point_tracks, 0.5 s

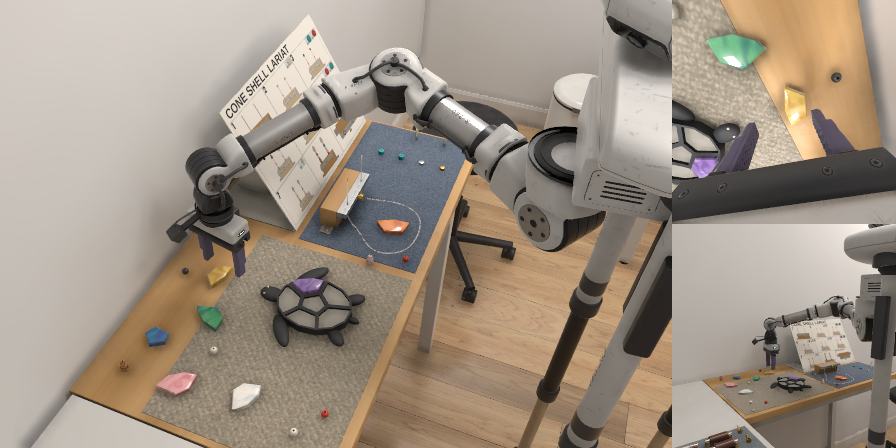R -215 72 1337, 0 72 69, -83 -38 40, 69. Base. Camera 1040, 0 -71 -70
0: (215.4, 214.8, 1.254)
1: (240.9, 269.8, 1.320)
2: (205.6, 251.1, 1.355)
base: (0.000, 0.000, 0.000)

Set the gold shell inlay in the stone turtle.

0: (207.4, 217.4, 1.262)
1: (231.7, 272.6, 1.327)
2: (198.9, 251.7, 1.366)
